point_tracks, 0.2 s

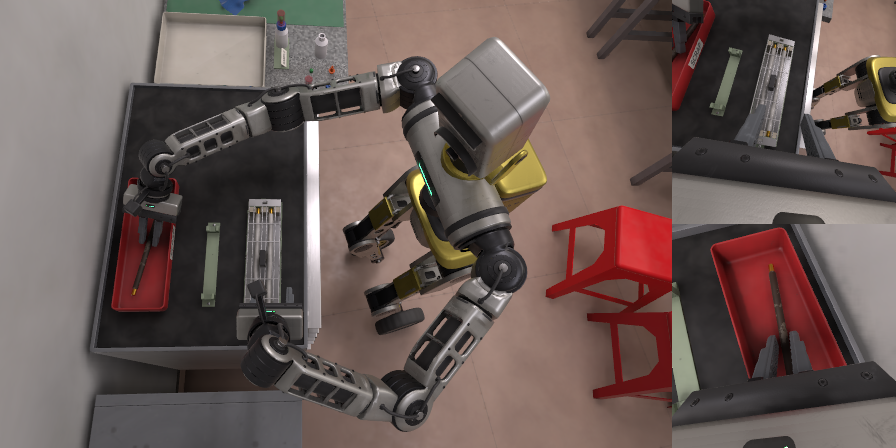R -425 33 1050, -30 80 52, -95 -22 -20, 18. L -122 136 894, -8 -34 94, 100 1 9, 50. Base. Camera 1058, 9 -34 -94
0: (153.1, 193.8, 0.988)
1: (156.9, 239.5, 1.054)
2: (139.7, 235.9, 1.046)
10: (268.8, 327.5, 0.781)
11: (290.4, 293.3, 0.897)
12: (253.9, 293.3, 0.890)
base: (0.000, 0.000, 0.000)

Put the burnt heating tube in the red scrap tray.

0: (152.5, 190.9, 0.972)
1: (156.3, 237.5, 1.038)
2: (138.9, 233.8, 1.031)
